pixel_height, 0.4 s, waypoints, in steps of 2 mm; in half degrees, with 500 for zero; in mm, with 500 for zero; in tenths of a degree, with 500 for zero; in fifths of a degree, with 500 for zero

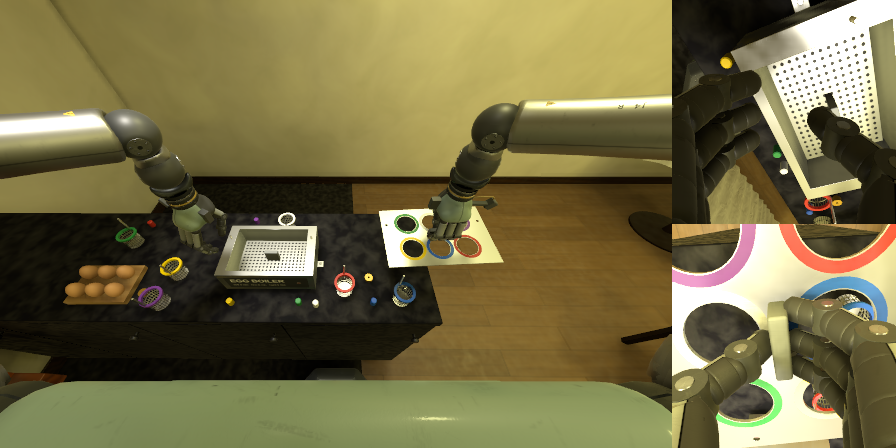R 282 506 373, 2 100 0, 2 0 -100, 6, tips 0 -14 144, 23 9 146, 0 9 146, -23 9 146. L -337 504 350, 1 100 0, 43 0 90, 31, tips 0 25 145, 23 -24 147, 0 -23 146, -23 -24 147. Base. Head 0 52. Camera 1614, 0 78 62, 100 1 0

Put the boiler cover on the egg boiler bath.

R438230552500500500494t500528485i500480489m500481490r500479489 L215237554500500500501t500500500i500500500m500500499r500499500 B503610502
